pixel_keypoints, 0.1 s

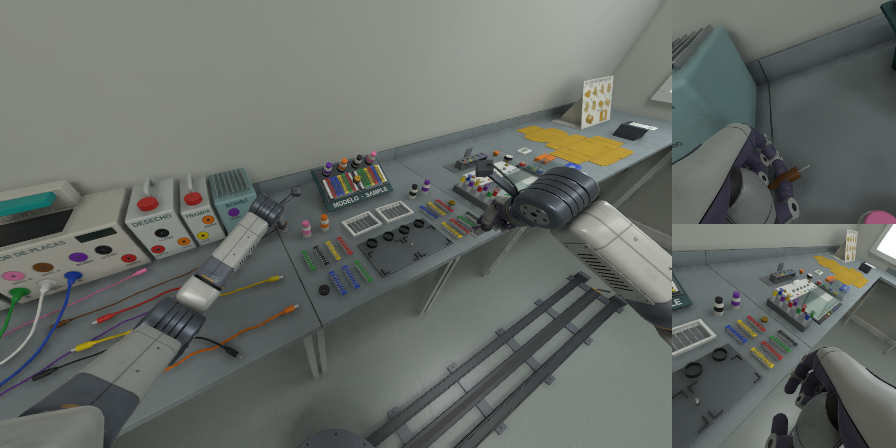R 342 11 551, -22 57 79, 67 -50 54, 13, tips 17 27 106, 17 67 108, 7 44 74, -10 40 66, -21 39 60. L -194 12 810, 23 57 79, 63 53 -57, 0, tips 19 -36 106, 19 -58 108, 6 -45 62, -10 -43 55, -22 -42 50. Base. Head 0 43. Camera 580, 0 -73 -68

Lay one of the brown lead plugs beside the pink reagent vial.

R679456500635511496640499503t500500500i500500500m500500500r500500500l499500500 L442465538457499534454494533t501479486i504521484m500500500r500500501l501501501 B500500500
